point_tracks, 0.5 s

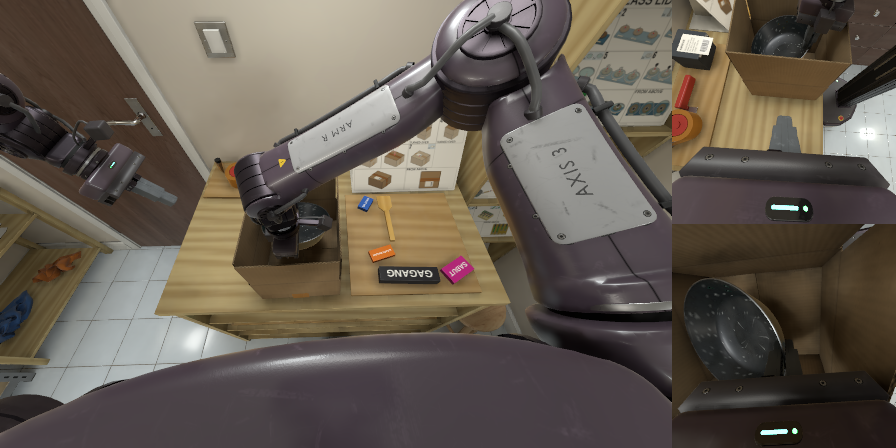R -108 60 581, 0 45 89, 5 89 -45, 4. L -372 -55 500, 57 44 69, 3 83 -55, 0. Base. Head -6 56. Camera 1491, 0 -56 -83
0: (284.0, 225.8, 0.474)
1: (293.6, 242.0, 0.586)
2: (293.3, 250.6, 0.576)
10: (97.7, 165.4, 0.416)
11: (166.3, 202.0, 0.494)
12: (169.7, 195.1, 0.505)
base: (0.000, 0.000, 0.000)
head: (-0.103, 0.978)

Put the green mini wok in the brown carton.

0: (290.3, 242.0, 0.539)
1: (297.8, 255.2, 0.650)
2: (297.6, 261.8, 0.640)
10: (97.7, 165.4, 0.416)
11: (166.3, 202.1, 0.494)
12: (169.7, 195.1, 0.505)
head: (-0.105, 0.977)
